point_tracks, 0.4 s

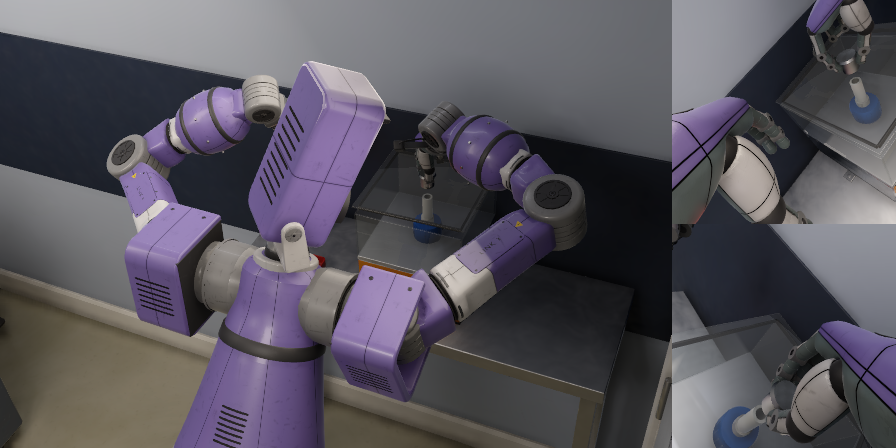R 186 -95 1771, 7 76 65, -6 -65 76, 20, tips 15 29 124, 24 64 126, 7 65 125, -10 43 56. L -33 -125 1765, 8 75 65, -74 48 -47, 77, tips 15 0 124, 24 -90 126, 6 -94 125, -10 -41 66. Base. Camera 1380, -7 -75 -65
0: (426.1, 127.4, 1.693)
1: (427.8, 182.3, 1.756)
2: (425.0, 170.3, 1.786)
3: (0.015, 0.029, 0.124)
4: (0.024, 0.064, 0.126)
5: (0.007, 0.065, 0.125)
6: (-0.010, 0.043, 0.056)
10: (312.9, 111.5, 1.687)
11: (300.2, 172.0, 1.742)
12: (336.4, 150.4, 1.788)
13: (0.015, 0.000, 0.124)
14: (0.024, -0.090, 0.126)
15: (0.006, -0.094, 0.125)
16: (-0.010, -0.041, 0.066)
base: (0.000, 0.000, 0.000)

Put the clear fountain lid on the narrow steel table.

0: (449.5, 119.0, 1.645)
1: (449.8, 173.4, 1.714)
2: (447.8, 165.8, 1.732)
3: (0.017, 0.047, 0.118)
4: (0.022, 0.054, 0.123)
5: (0.006, 0.055, 0.121)
10: (312.8, 111.5, 1.686)
11: (304.4, 169.4, 1.747)
12: (332.1, 152.9, 1.782)
13: (0.015, -0.011, 0.124)
14: (0.024, -0.079, 0.126)
15: (0.006, -0.082, 0.125)
16: (-0.010, -0.040, 0.067)
